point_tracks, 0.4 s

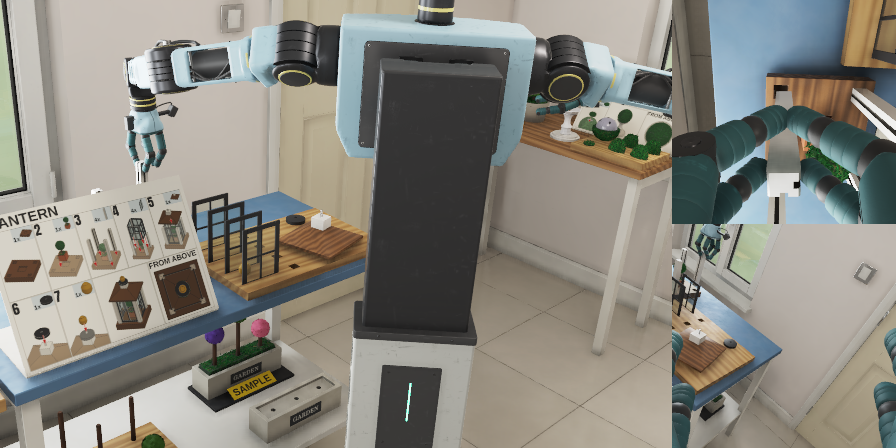R 485 -318 1846, -94 -6 33, 27 -73 63, 112, tips 19 -66 131, 19 66 131, -19 66 131, -19 -66 131. L -449 -147 1899, -2 91 42, 71 31 -63, 0, tips 19 8 130, 19 -5 131, -19 -16 131, -19 16 131. Base. Camera 879, 5 -91 -41
0: (598.1, 86.7, 1.806)
1: (540.8, 104.4, 1.805)
2: (546.8, 69.0, 1.887)
3: (0.019, -0.066, 0.131)
4: (0.019, 0.066, 0.131)
5: (-0.019, 0.066, 0.131)
6: (-0.019, -0.066, 0.131)
10: (143.0, 113.2, 1.848)
11: (149.6, 162.7, 1.893)
12: (144.9, 160.5, 1.905)
13: (0.019, 0.008, 0.130)
14: (0.019, -0.005, 0.131)
15: (-0.019, -0.016, 0.131)
16: (-0.019, 0.016, 0.131)
base: (0.000, 0.000, 0.000)

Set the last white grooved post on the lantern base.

0: (598.4, 86.8, 1.806)
1: (541.0, 104.4, 1.804)
2: (547.0, 69.1, 1.887)
10: (143.5, 119.4, 1.855)
11: (149.4, 168.6, 1.899)
12: (144.9, 166.3, 1.912)
13: (0.019, 0.005, 0.129)
14: (0.019, -0.001, 0.129)
15: (-0.019, -0.011, 0.130)
16: (-0.019, 0.011, 0.130)
